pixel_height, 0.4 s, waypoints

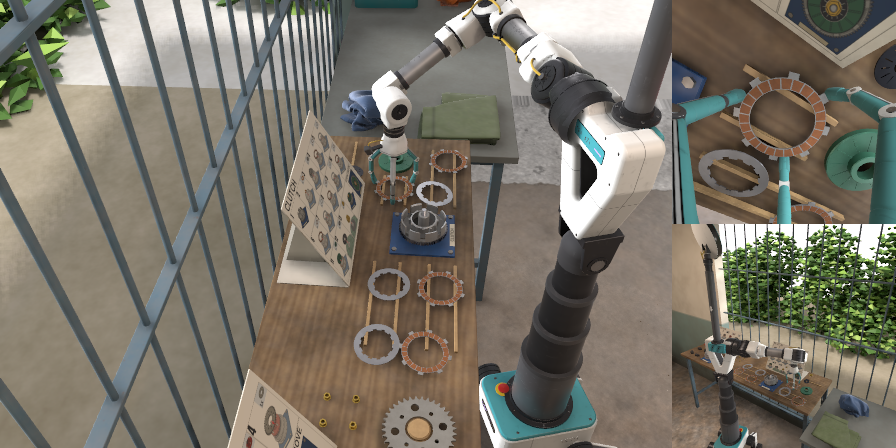R 109 1246 1477, 0 100 0, 9 0 100, 111, tips 0 -60 199, 55 32 199, -54 32 199. Base. Camera 1257, -4 68 73, 100 5 0

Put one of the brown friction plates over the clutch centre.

R393182034500500500497i498499500m501498500
